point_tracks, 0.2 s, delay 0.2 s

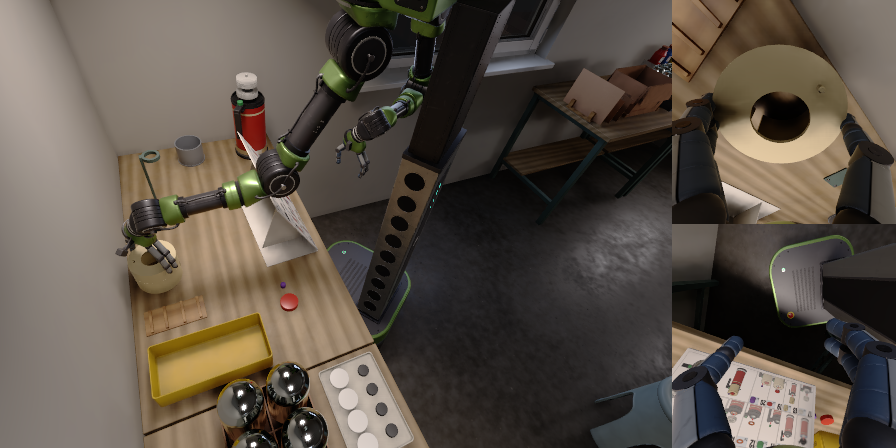R 55 -220 1380, -11 66 74, 81 50 -32, 92, tips 0 -55 146, 12 54 147, -12 54 147. L -566 102 1097, -11 66 74, -91 -37 19, 126, tips 0 71 146, 12 -76 145, -12 -77 145. Base. Camera 1041, 11 -66 -74
0: (353.8, 139.7, 1.290)
1: (337.5, 159.3, 1.398)
2: (361.3, 172.2, 1.362)
3: (0.000, -0.055, 0.146)
4: (0.012, 0.054, 0.147)
5: (-0.012, 0.054, 0.147)
10: (138.2, 231.0, 1.008)
11: (130.8, 247.3, 1.111)
12: (169.6, 265.6, 1.083)
13: (0.000, 0.071, 0.146)
14: (0.012, -0.076, 0.145)
15: (-0.012, -0.077, 0.145)
base: (0.000, 0.000, 0.000)

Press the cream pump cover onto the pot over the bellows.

0: (353.8, 139.7, 1.291)
1: (337.4, 159.3, 1.398)
2: (361.3, 172.3, 1.362)
4: (0.012, 0.054, 0.146)
10: (137.4, 228.7, 1.000)
11: (131.7, 246.0, 1.103)
12: (167.5, 262.9, 1.076)
13: (0.000, 0.018, 0.146)
14: (0.012, -0.033, 0.152)
15: (-0.012, -0.032, 0.152)
